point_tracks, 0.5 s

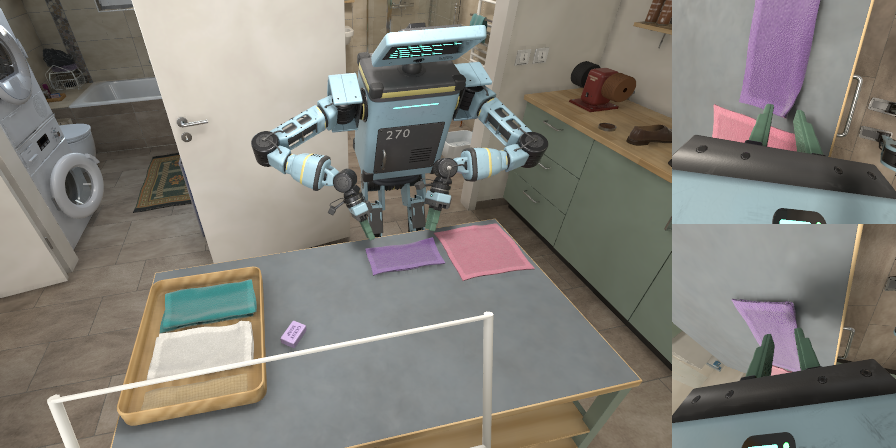R 117 39 1343, 41 89 20, -14 -16 98, 30. L 334 9 1367, -20 97 14, -13 -17 98, 30. Base. Camera 910, -4 -80 -60
0: (354.8, 203.1, 1.319)
1: (370.4, 235.6, 1.319)
2: (367.2, 233.0, 1.368)
10: (437.9, 192.1, 1.351)
11: (427.1, 224.3, 1.392)
12: (432.3, 226.7, 1.343)
base: (0.000, 0.000, 0.000)

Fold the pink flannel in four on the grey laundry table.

0: (355.6, 202.2, 1.310)
1: (371.2, 235.0, 1.312)
2: (367.7, 231.7, 1.363)
10: (438.9, 191.2, 1.341)
11: (427.5, 223.1, 1.387)
12: (433.0, 226.2, 1.336)
